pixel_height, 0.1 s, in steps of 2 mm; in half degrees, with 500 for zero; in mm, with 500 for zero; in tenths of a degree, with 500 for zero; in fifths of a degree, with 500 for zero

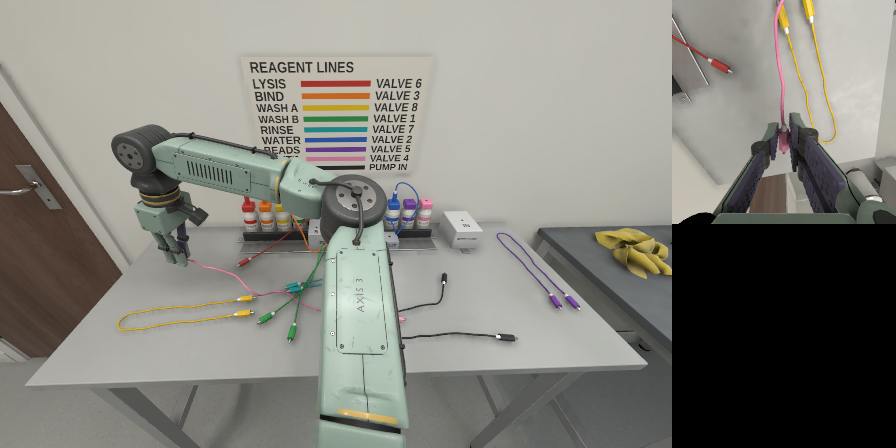R -353 386 422, -14 99 2, -22 -1 -98, 13. Base. Head 6 36. Camera 1363, 0 58 81, 100 0 0

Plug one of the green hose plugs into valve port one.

R172252483501502500487 E500501
